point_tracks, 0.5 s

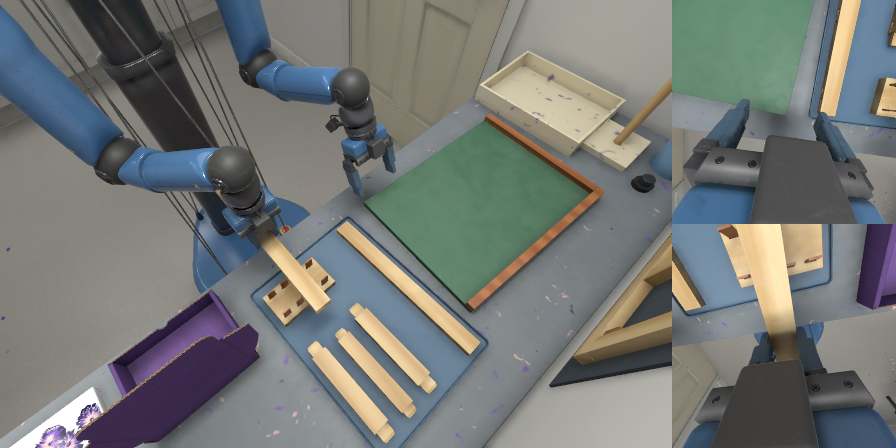R -157 25 748, 5 51 86, -76 58 -29, 36. L 91 -108 818, 28 71 65, -76 58 -30, 94. Base. Camera 776, -4 -50 -86
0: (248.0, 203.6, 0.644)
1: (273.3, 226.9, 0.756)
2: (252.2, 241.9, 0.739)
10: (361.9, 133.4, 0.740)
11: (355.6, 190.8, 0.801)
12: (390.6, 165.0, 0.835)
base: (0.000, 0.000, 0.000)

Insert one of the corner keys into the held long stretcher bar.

0: (249.1, 203.7, 0.644)
1: (267.5, 231.7, 0.751)
2: (259.9, 237.1, 0.745)
10: (362.8, 133.7, 0.741)
11: (356.3, 191.0, 0.802)
12: (391.2, 165.3, 0.836)
base: (-0.039, -0.033, 0.004)
